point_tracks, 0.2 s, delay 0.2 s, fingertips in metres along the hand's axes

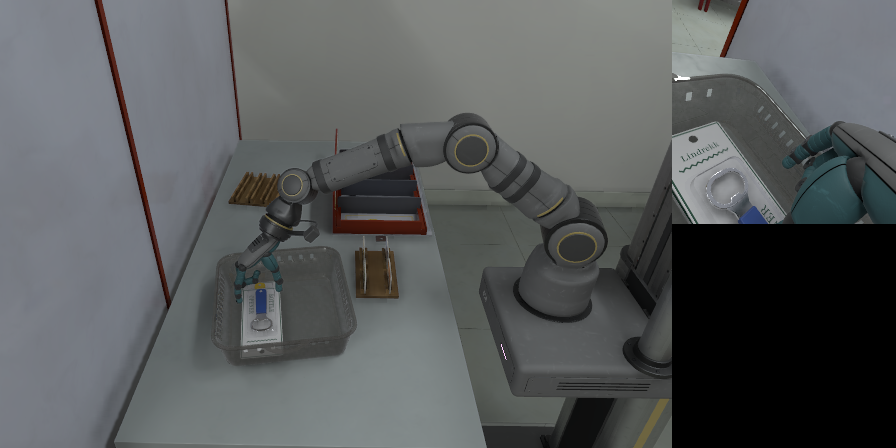R -147 130 989, 7 91 41, -91 23 -35, 45, tips 12 0 105, 13 78 106, 5 36 62. Base. Camera 731, 0 -83 -55
0: (249.0, 234.7, 0.940)
1: (273.9, 286.7, 1.000)
2: (241.3, 296.0, 0.978)
3 thumb: (0.012, 0.000, 0.105)
4 index: (0.013, 0.078, 0.106)
5 middle: (0.005, 0.036, 0.062)
base: (0.000, 0.000, 0.000)

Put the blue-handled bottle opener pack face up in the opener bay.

0: (248.8, 239.5, 0.943)
1: (273.6, 290.9, 1.004)
2: (241.3, 300.4, 0.981)
4 index: (0.013, 0.078, 0.105)
